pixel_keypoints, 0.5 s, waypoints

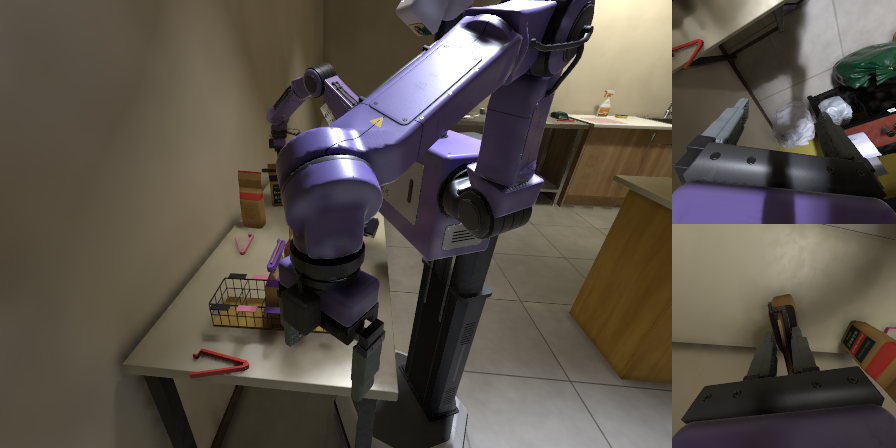R -245 -265 1398, -1 88 47, 17 46 -87, 24. L -11 152 359, -2 88 47, 75 32 -57, 94. Base. Camera 1440, 2 -88 -47

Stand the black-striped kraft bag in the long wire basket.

R441370499443408499443413499 L490569500 B500500500
